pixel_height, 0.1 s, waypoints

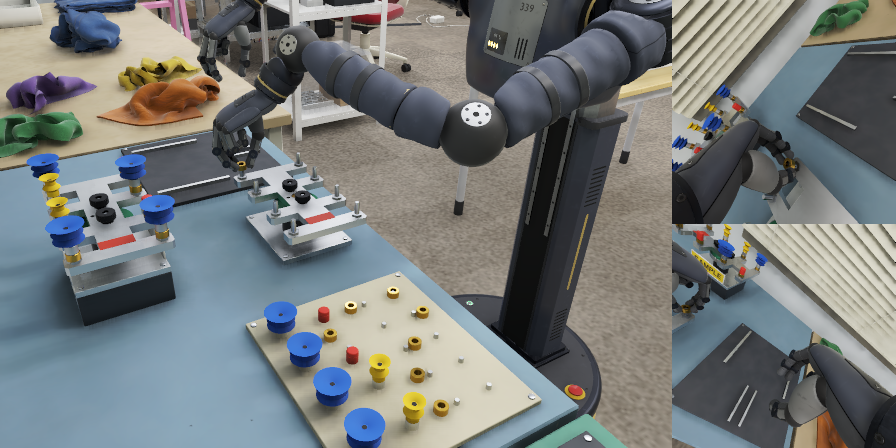R -213 365 1188, 1 100 0, -87 0 -49, 37, tips 15 21 124, 24 72 125, 6 73 125, -10 40 66, -21 39 59. L -163 448 946, 0 100 0, 99 0 17, 10, tips 15 -33 125, 24 -58 125, 6 -58 126, -10 -43 56, -22 -42 51. Base. Camera 547, 0 52 85, 100 -1 0

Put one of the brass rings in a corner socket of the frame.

R228072182500500500501t500500500i500500500m500500501r500500500l499500500 L241164091501499499490t500491498i499504499m500507497r500500500l500500500 B500500500
